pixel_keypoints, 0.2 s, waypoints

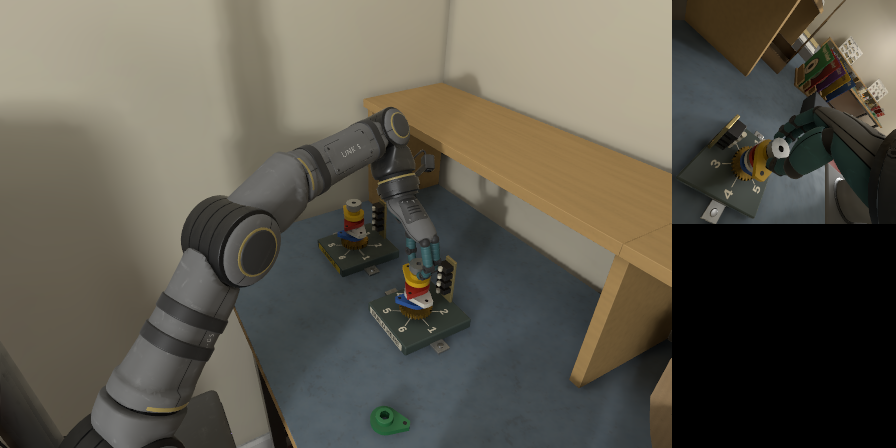R 132 66 727, 5 83 56, 35 51 -79, 24, tips 12 21 104, 21 57 105, 6 57 106. Base. Camera 584, -4 -83 -55

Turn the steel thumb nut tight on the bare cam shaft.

R585464501573548502590573499t500499500i500501500m500500500 B500500500
